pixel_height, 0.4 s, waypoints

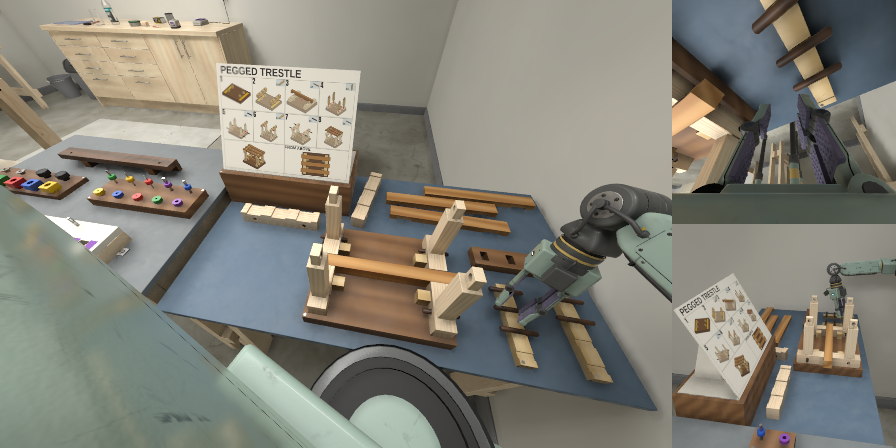R 380 473 184, -22 95 -22, 73 1 -69, 34. Base. Head 31 49. Camera 574, 0 75 66, 100 0 0

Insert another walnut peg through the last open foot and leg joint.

R533305102500437499500
